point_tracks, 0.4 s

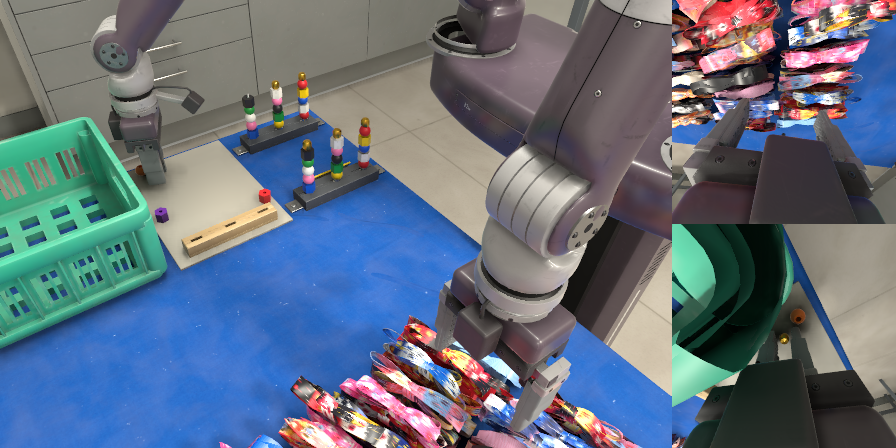R -304 -89 895, 0 73 68, -20 -67 72, 22. L 146 146 517, 0 73 68, -56 -56 61, 94. Base. Camera 566, 0 -73 -68
0: (137.3, 108.4, 0.814)
1: (154.9, 178.2, 0.880)
2: (156.0, 163.4, 0.910)
10: (511.9, 293.3, 0.435)
11: (444.4, 331.8, 0.552)
12: (529.7, 417.9, 0.482)
base: (0.000, 0.000, 0.000)

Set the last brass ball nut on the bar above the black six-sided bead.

0: (138.4, 109.8, 0.815)
1: (156.0, 175.4, 0.890)
2: (156.5, 168.3, 0.904)
10: (512.4, 293.1, 0.435)
11: (444.7, 331.7, 0.552)
12: (530.0, 417.8, 0.482)
